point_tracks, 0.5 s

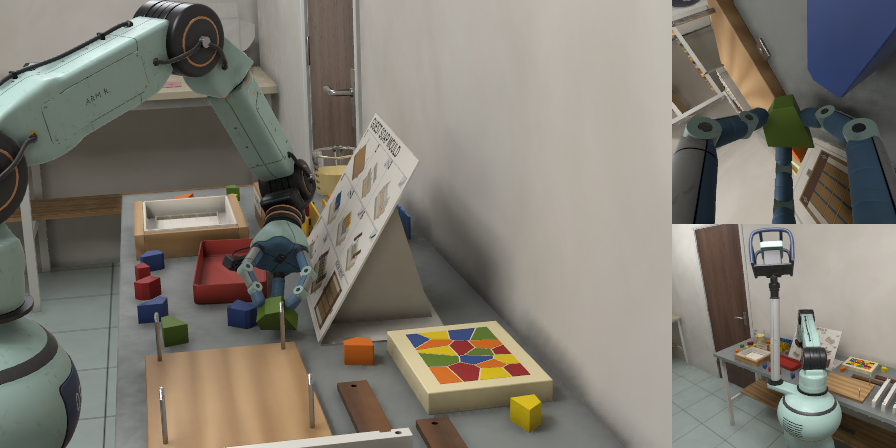R -89 119 1621, -4 73 -68, 84 40 38, 35, tips 0 -25 146, 22 13 146, -23 13 146. Base. Camera 586, -3 -96 -26
0: (280.0, 243.9, 1.703)
1: (257.9, 297.6, 1.611)
2: (290.3, 311.5, 1.632)
3: (0.000, -0.025, 0.146)
4: (0.022, 0.013, 0.146)
5: (-0.023, 0.013, 0.146)
base: (0.000, 0.000, 0.000)

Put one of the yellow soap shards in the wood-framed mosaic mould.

0: (280.2, 249.8, 1.706)
1: (262.6, 305.7, 1.616)
2: (286.3, 315.8, 1.631)
3: (0.000, -0.018, 0.144)
4: (0.011, 0.008, 0.142)
5: (-0.012, 0.008, 0.142)
